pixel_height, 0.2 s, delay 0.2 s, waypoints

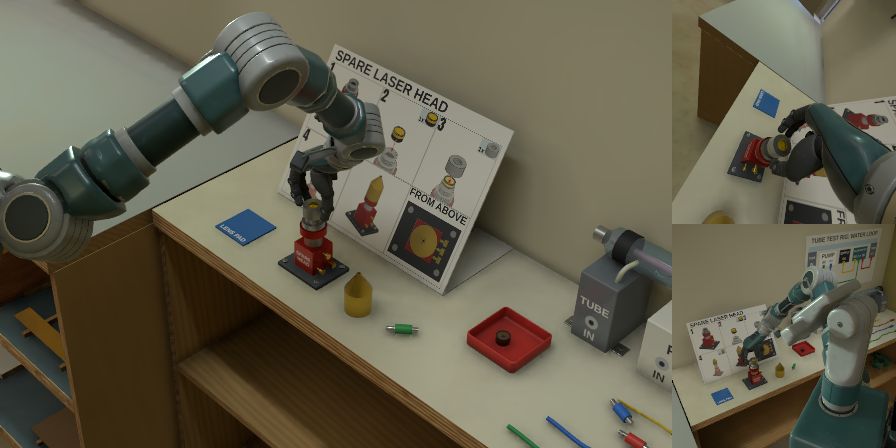R -25 1089 1530, 1 100 1, -59 -1 81, 44, tips 15 17 124, 24 76 126, 7 76 125, -10 40 65, -22 39 59. Base. Camera 1222, 1 59 81, 100 -1 0

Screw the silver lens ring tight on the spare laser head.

R313205133499396499501t500501500i500501500r500500501l501500500 B500500500
